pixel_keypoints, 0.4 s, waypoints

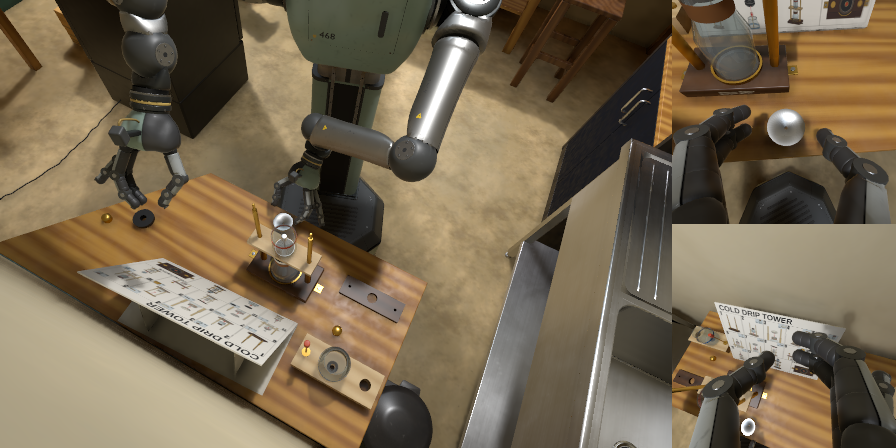R -320 -47 668, -15 93 34, -99 -15 -3, 19, tips 0 -20 144, 23 18 146, 0 18 146, -23 102 129. L -137 -42 1114, -44 84 31, -83 -52 23, 75, tips 0 48 145, 23 -46 146, 0 -45 147, -23 -102 129. Base. Camera 1039, 9 -46 -89

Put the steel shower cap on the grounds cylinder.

R316354500329461500303456499t500500500i500500500m500500500r500500500 L464440526435481524460505524t500500500i500500500m500500500r500499500 B500500500
